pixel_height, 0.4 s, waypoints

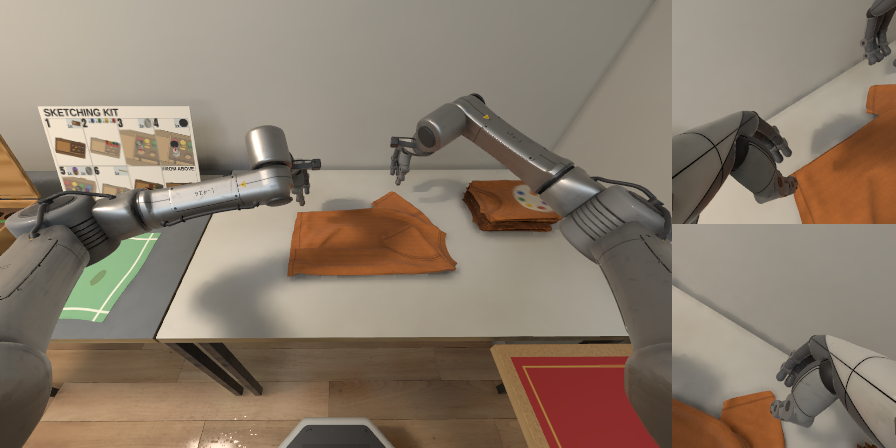R 182 459 636, -11 99 1, 0 -1 100, 29, tips 15 28 134, 24 73 135, 6 73 135, -11 73 131. L -91 460 547, 11 99 0, 0 0 -100, 29, tips 15 -28 134, 25 -73 135, 6 -73 135, -11 -73 131. Base. Head 0 46. Camera 558, 0 72 69, 100 0 0

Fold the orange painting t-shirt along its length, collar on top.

R396177091500500499501t500499500i500501500m500500500 L303195091505552504501t500501500i500499500m500500500r500501500 B500500500
